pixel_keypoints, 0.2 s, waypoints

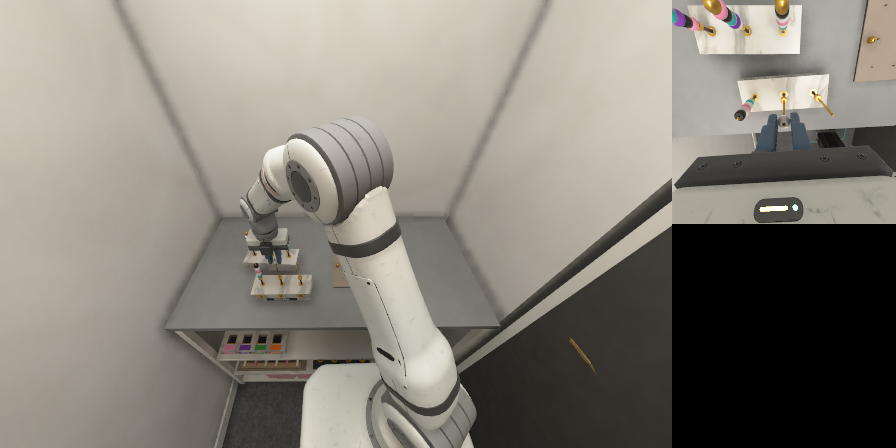R -196 114 718, 0 72 69, 100 -2 2, 17. Base. Camera 1617, 0 -72 -69

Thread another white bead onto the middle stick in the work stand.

R431516509435554508443553508 B500500500
